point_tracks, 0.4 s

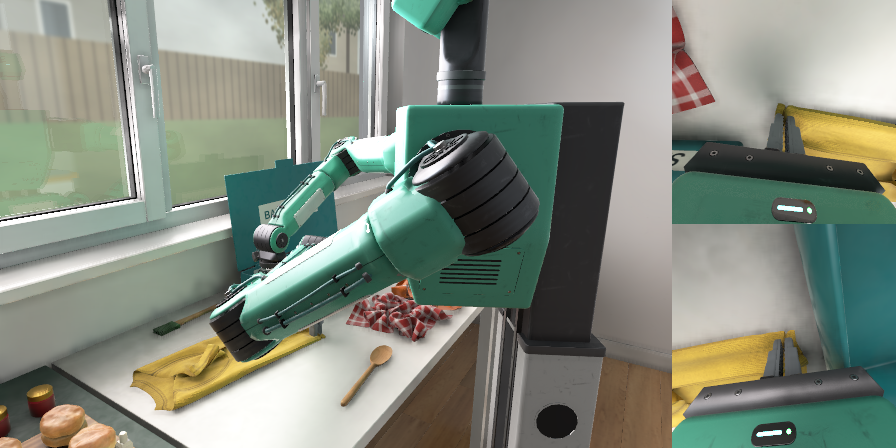R -159 241 1215, 4 98 21, 68 -18 71, 4. L -50 263 1123, -3 96 29, -69 19 -70, 5. Base. Camera 543, 0 -97 -24
0: (272.6, 270.2, 1.190)
1: (272.3, 314.5, 1.207)
2: (279.3, 311.5, 1.224)
10: (315.5, 284.8, 1.089)
11: (311.1, 331.1, 1.115)
12: (318.3, 327.6, 1.132)
base: (0.000, 0.000, 0.000)

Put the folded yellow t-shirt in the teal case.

0: (272.1, 270.1, 1.190)
1: (271.5, 314.6, 1.205)
2: (279.1, 311.4, 1.224)
10: (314.7, 284.9, 1.088)
11: (310.8, 331.0, 1.115)
12: (316.6, 328.2, 1.129)
